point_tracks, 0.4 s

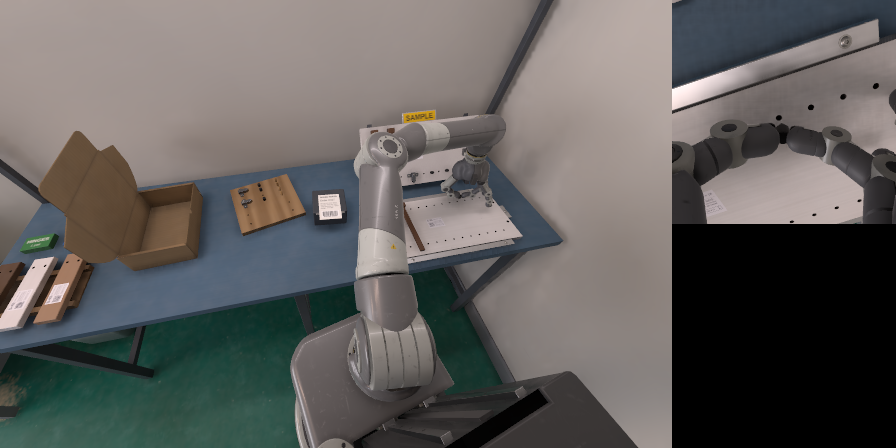R 474 -105 962, 12 62 78, 98 4 -18, 5, tips 0 -16 157, 30 94 177, 0 12 159, -30 95 176. Base. Head -23 53. Camera 747, 0 -61 -79
0: (468.5, 171.0, 0.868)
1: (455.9, 195.4, 0.964)
2: (462.9, 195.5, 0.959)
3: (0.000, -0.016, 0.157)
4: (0.030, 0.094, 0.177)
5: (0.000, 0.012, 0.159)
6: (-0.030, 0.095, 0.176)
base: (0.000, 0.000, 0.000)
head: (-0.398, 0.919)

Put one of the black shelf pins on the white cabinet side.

0: (467.2, 172.4, 0.873)
1: (455.5, 196.5, 0.969)
2: (461.1, 196.6, 0.965)
3: (0.000, -0.006, 0.151)
5: (0.000, -0.004, 0.151)
head: (-0.396, 0.919)
